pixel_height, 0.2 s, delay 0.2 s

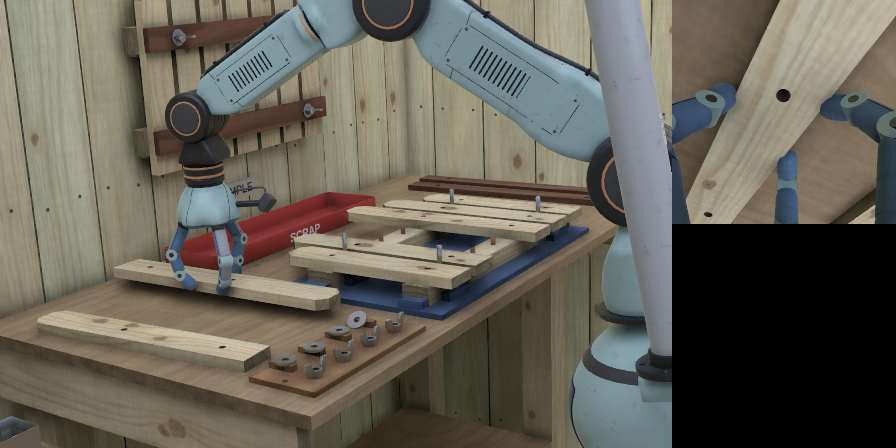R -208 432 1443, 1 100 1, -55 2 -83, 63, tips 0 -47 147, 29 21 145, -30 21 145. Base. Camera 467, -1 24 97, 100 6 0

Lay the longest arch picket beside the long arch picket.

R233225112499506500485t500518497i490491497m510491497 B500500500
